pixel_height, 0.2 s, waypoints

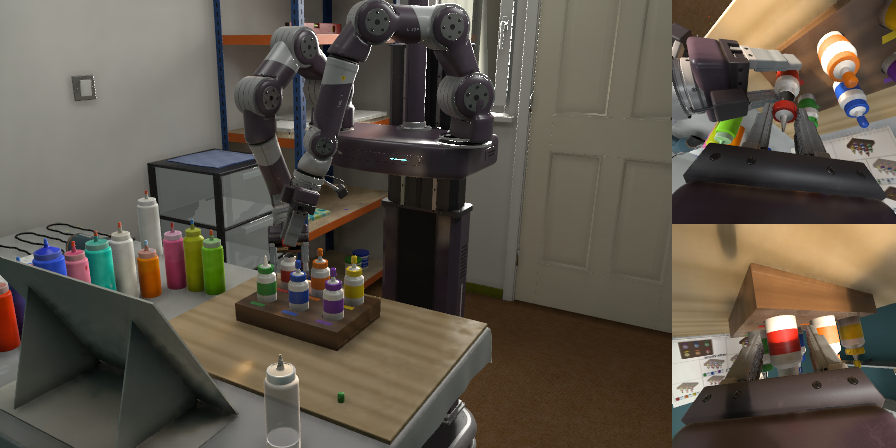R -109 514 1282, 9 55 -83, 99 -1 10, 60. L -108 429 1277, -33 94 -8, 24 0 -97, 32. Base. Camera 597, 0 30 95, 100 1 0

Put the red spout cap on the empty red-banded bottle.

R289271083501501500500 L288248141501499500489 B500499500
